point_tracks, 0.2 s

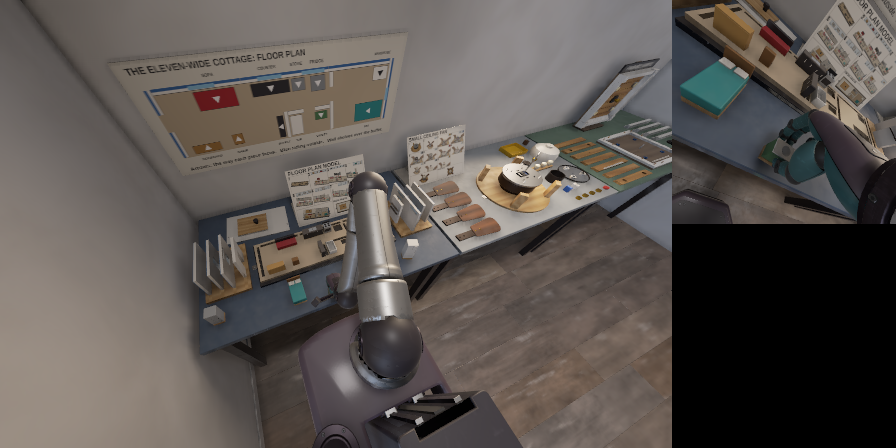R -12 282 948, 0 63 78, -31 -74 60, 18, tips 15 30 124, 24 63 125, 6 63 125, -10 40 64, -21 39 57. Base. Camera 943, 0 -62 -78
0: (331.7, 277.2, 0.854)
1: (333.4, 293.8, 0.936)
2: (330.7, 285.5, 0.959)
3: (0.015, 0.030, 0.124)
4: (0.024, 0.063, 0.125)
5: (0.006, 0.063, 0.125)
6: (-0.010, 0.040, 0.064)
7: (-0.021, 0.039, 0.057)
base: (0.000, 0.000, 0.000)

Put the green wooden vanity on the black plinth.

0: (331.7, 275.8, 0.846)
1: (332.9, 291.0, 0.933)
2: (331.2, 286.0, 0.947)
3: (0.019, 0.062, 0.110)
4: (0.021, 0.046, 0.119)
5: (0.005, 0.046, 0.118)
6: (-0.010, 0.040, 0.061)
7: (-0.020, 0.040, 0.056)
